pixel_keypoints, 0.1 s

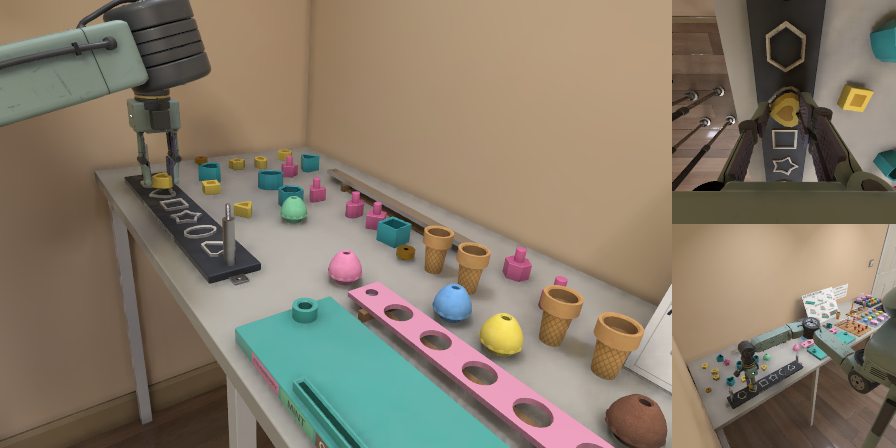R -355 -101 942, -6 91 41, 81 -19 55, 37. Base. Camera 370, 6 -91 -41

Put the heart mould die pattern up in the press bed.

R320344504320434514331431494
